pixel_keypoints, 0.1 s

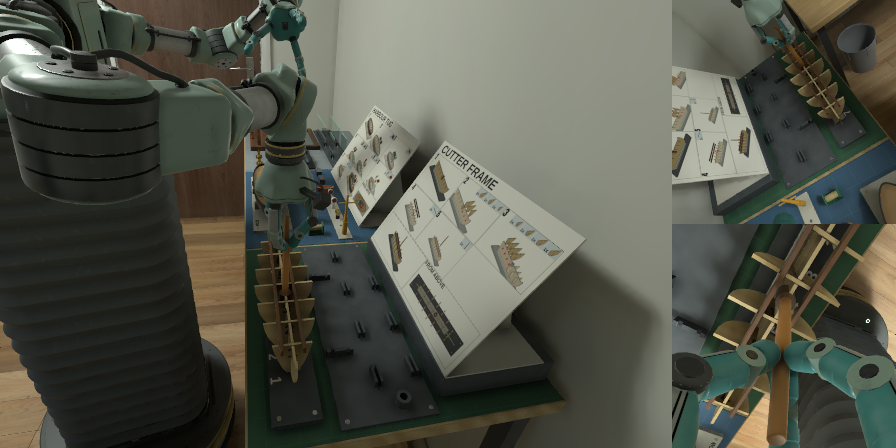R -87 29 631, -7 86 51, -98 5 -21, 5, tips 0 -11 146, 8 4 146, -9 6 146. L -119 -399 842, 5 88 -48, -100 1 -9, 142, tips 0 82 147, 71 -41 147, -71 -41 147. Base. Camera 1367, 7 -86 -51

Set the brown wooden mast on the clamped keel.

R449429502454524501443525502t500514493i484491489m517490489 L449194500 B500500500
